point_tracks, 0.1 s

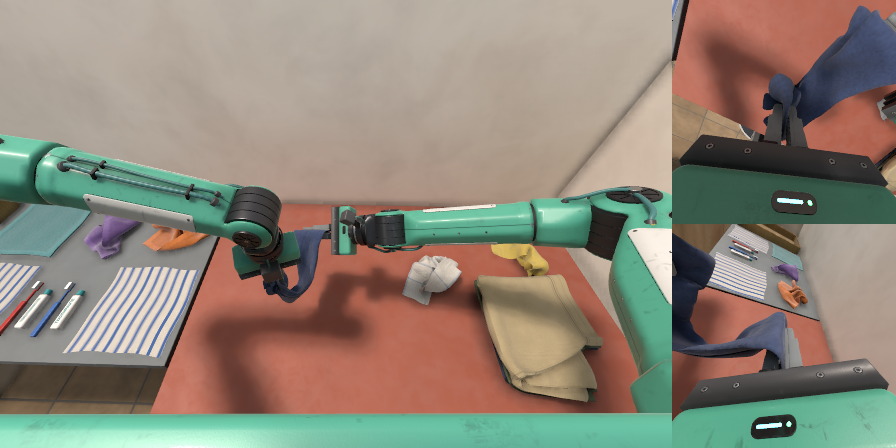R -68 22 674, -91 5 42, 0 -99 14, 4. L -126 113 565, -3 59 81, 95 -25 21, 7. Base. Head 0 48. Camera 1571, 0 -67 -75
0: (352.5, 229.8, 0.624)
1: (307.6, 236.7, 0.672)
2: (307.8, 227.1, 0.676)
10: (264.3, 247.3, 0.468)
11: (281.3, 275.1, 0.568)
12: (268.6, 278.8, 0.562)
base: (0.000, 0.000, 0.000)
head: (-0.001, 0.839)

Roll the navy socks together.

0: (352.5, 229.8, 0.624)
1: (307.6, 235.9, 0.673)
2: (307.8, 228.0, 0.675)
10: (262.8, 243.7, 0.484)
11: (279.1, 271.5, 0.583)
12: (267.7, 274.8, 0.578)
base: (0.000, 0.000, 0.001)
head: (-0.003, 0.839)
